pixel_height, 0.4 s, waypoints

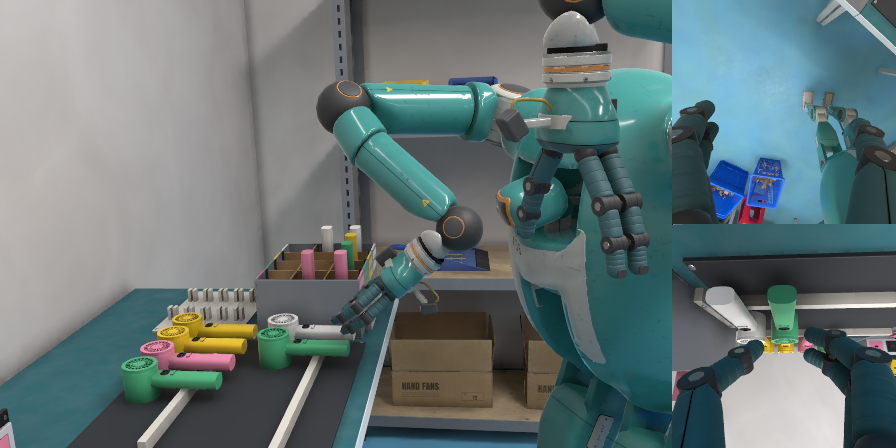R -4 408 1090, -77 62 15, -17 3 -99, 39, tips 0 -28 146, 12 28 146, -12 27 146. L 217 180 655, 0 100 0, -34 0 94, 126, tips 0 75 145, 12 -74 147, -12 -74 147. Base. Camera 497, -1 23 97, 100 5 0

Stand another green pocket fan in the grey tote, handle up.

R346326069501500505501t500500500i500501500m500500500 L571240316500500500500 B500500500
